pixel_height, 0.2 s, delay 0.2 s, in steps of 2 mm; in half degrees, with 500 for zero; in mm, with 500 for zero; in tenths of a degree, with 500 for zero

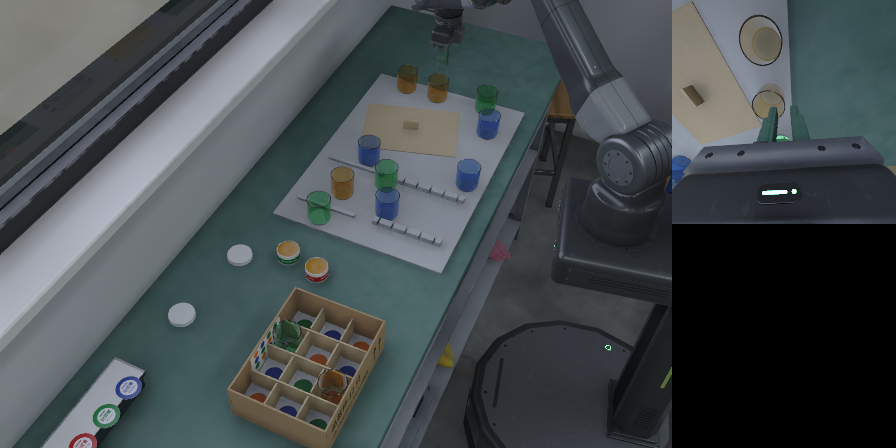R 271 1139 1681, 0 100 0, 43 0 90, 17. Base. Camera 2066, -1 72 69, 100 1 0

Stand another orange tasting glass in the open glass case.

R442066457 B500500500
